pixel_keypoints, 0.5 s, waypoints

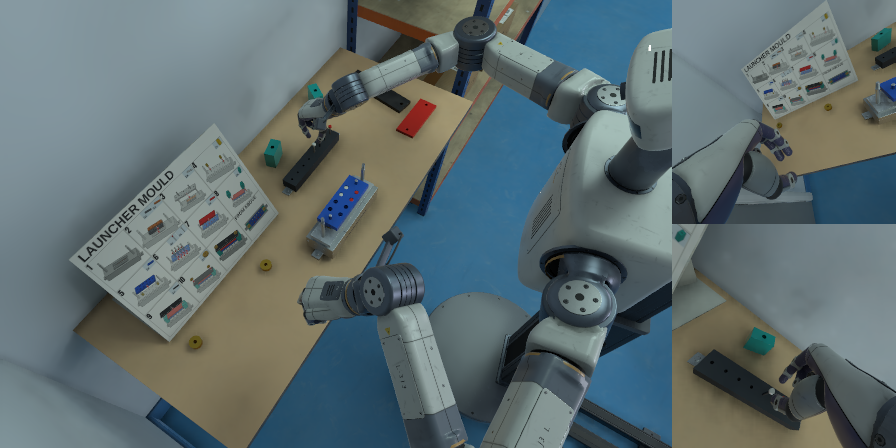R -62 -241 1248, 1 52 85, -85 -45 28, 9, tips 15 30 125, 16 63 126, 6 44 74, -10 40 66, -21 39 60. L -14 155 841, 1 52 86, 96 24 -16, 23, tips 14 -28 125, 24 -65 125, 6 -66 126, -10 -40 66, -22 -39 60. Base. Camera 1045, 0 -51 -86

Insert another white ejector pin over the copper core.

R474331519480380518474375516t500500500i500500500m500500500r500500499l500500500 L490584500503629500479618501t500501499i500500500m500500499r500500500l500500499 B500500500
